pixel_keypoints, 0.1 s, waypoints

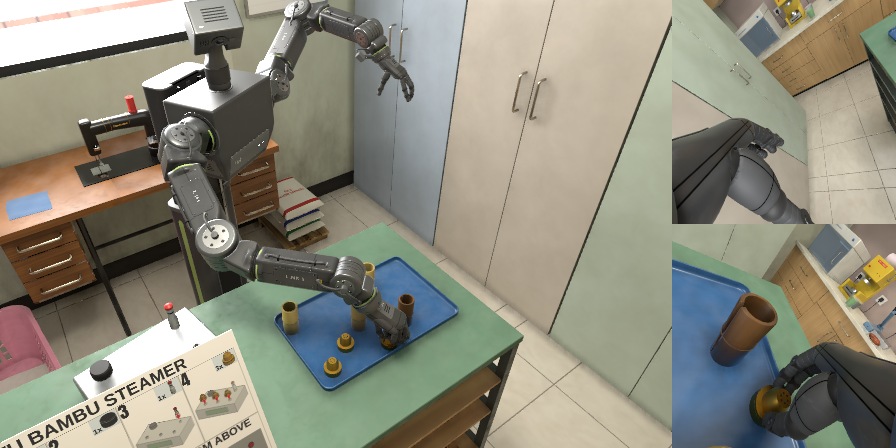R 125 258 1119, 2 79 62, 96 16 -23, 24, tips 13 20 105, 20 57 105, 5 56 105, -8 34 55, -18 33 49. L 183 -407 1537, 2 79 62, -89 -27 36, 81, tips 13 10 103, 18 -89 104, 3 -90 105, -11 -90 102, -24 -88 86. Base. Camera 929, -2 -79 -62

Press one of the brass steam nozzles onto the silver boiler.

R556612499548663498559666501t501514496i499494498m500493497r500500499l500500499 L559251500542303500571311500 B500500500
